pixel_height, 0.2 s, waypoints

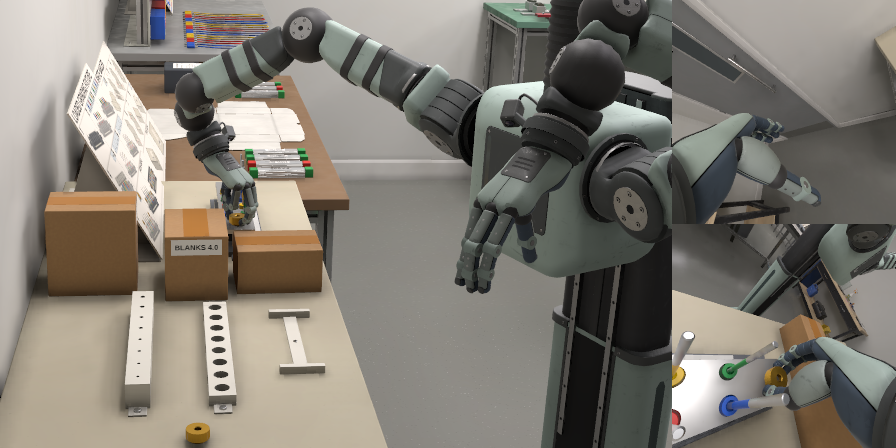R -150 651 1887, 0 100 0, 76 0 -65, 23, tips 14 21 104, 20 56 106, 5 57 105, -8 36 47. L 172 388 1008, 0 100 1, 72 -1 69, 81, tips 13 10 103, 18 -89 104, 3 -89 105, -11 -90 102. Base. Camera 718, 1 33 94, 100 -4 0

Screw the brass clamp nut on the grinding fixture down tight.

R237215067500499500486t500504499i500497500m500498500r500500500 L498264330500500500500 B500500500
